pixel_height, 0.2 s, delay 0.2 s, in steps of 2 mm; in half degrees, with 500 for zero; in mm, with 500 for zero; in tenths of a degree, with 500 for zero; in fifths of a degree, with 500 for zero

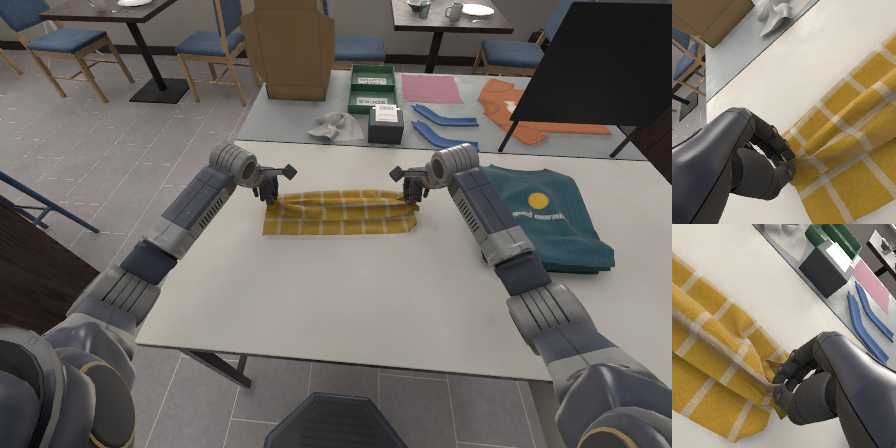R 204 570 523, 1 100 -6, -10 6 99, 0, tips 15 44 121, 21 56 125, 4 57 124, -13 53 122, -28 55 109. L -178 571 527, -1 100 -7, -7 -7 -100, 0, tips 16 -44 122, 20 -58 125, 4 -57 125, -12 -53 122, -27 -55 109. Base. Head 5 52. Camera 1429, 0 79 61, 100 0 0

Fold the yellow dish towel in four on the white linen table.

R408206422495500499501t502512495i499490496m500496498r500500500l500500500 L271205422496501500500t501487494i500511497m500504498r500499500l500500500 B500500500
